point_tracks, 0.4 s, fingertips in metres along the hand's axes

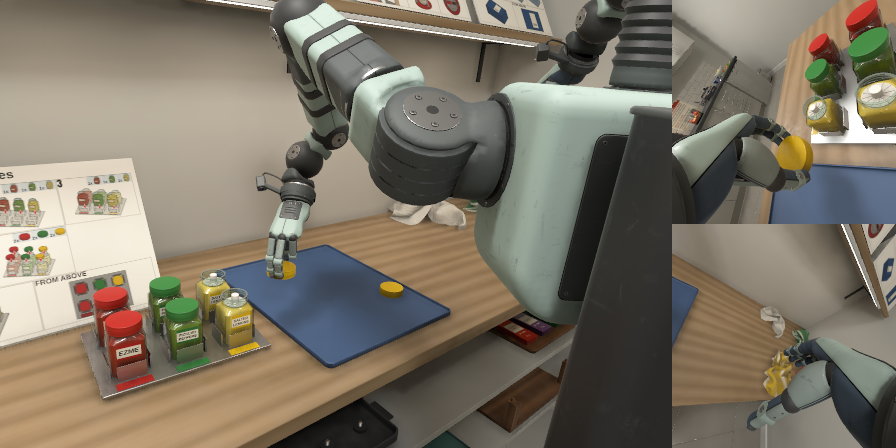R 391 -190 895, -7 94 33, -4 -33 94, 81, tips 13 -10 103, 18 89 104, 3 90 105, -11 90 102. L -99 75 845, -7 95 32, 17 -31 94, 45, tips 13 -10 104, 20 -67 105, 5 -67 105, -8 -36 47. Base. Camera 485, 7 -94 -33
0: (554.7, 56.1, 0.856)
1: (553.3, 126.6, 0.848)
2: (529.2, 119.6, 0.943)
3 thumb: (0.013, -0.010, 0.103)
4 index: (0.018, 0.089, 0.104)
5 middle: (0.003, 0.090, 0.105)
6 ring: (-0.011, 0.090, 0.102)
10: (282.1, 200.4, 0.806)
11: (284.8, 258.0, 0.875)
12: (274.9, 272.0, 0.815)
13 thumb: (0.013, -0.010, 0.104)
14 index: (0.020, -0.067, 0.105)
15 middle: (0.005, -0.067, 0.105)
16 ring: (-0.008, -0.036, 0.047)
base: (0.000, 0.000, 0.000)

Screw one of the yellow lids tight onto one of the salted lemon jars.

0: (554.2, 56.0, 0.856)
1: (552.9, 126.5, 0.848)
2: (528.8, 119.5, 0.942)
10: (254.1, 197.9, 0.763)
11: (250.2, 259.8, 0.824)
12: (257.3, 271.6, 0.781)
13 thumb: (0.014, -0.027, 0.102)
14 index: (0.019, -0.058, 0.104)
15 middle: (0.005, -0.058, 0.103)
